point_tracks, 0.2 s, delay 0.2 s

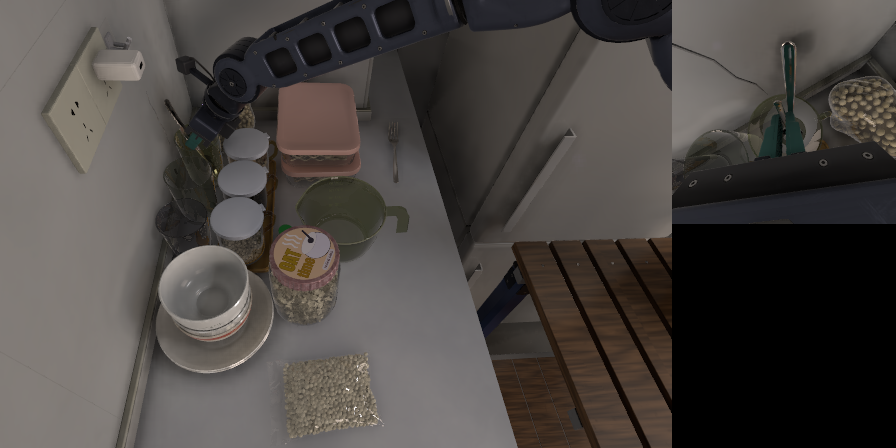R -281 -166 790, -62 35 70, 24 -77 59, 7. Camera 657, 6 -60 -80
0: (218.3, 105.7, 0.706)
1: (190.2, 143.7, 0.782)
2: (196.4, 135.0, 0.798)

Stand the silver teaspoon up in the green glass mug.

0: (218.5, 106.4, 0.707)
1: (188.8, 146.6, 0.779)
2: (198.2, 133.4, 0.803)
